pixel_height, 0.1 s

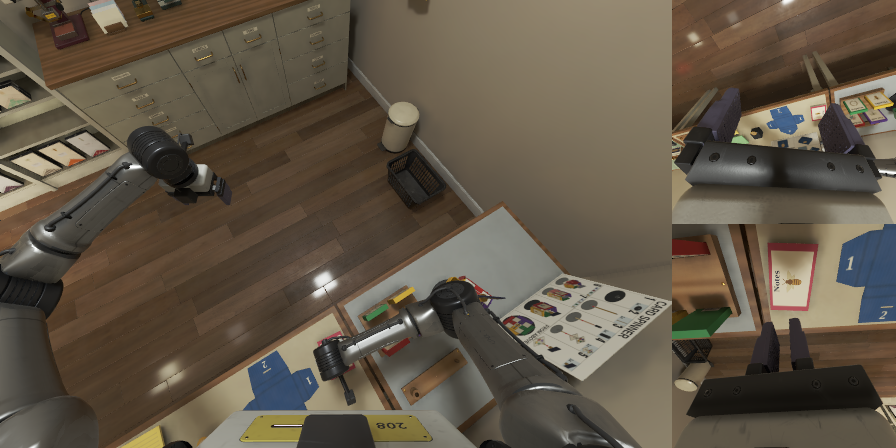R 1 843 -123, 8 99 -11, -81 0 -59, 16. L -326 542 278, 0 100 0, 100 0 0, 94. Base. Camera 1054, 0 94 35, 100 0 0

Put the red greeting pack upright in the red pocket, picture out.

R349355202509542504530 L206195512 B500500500
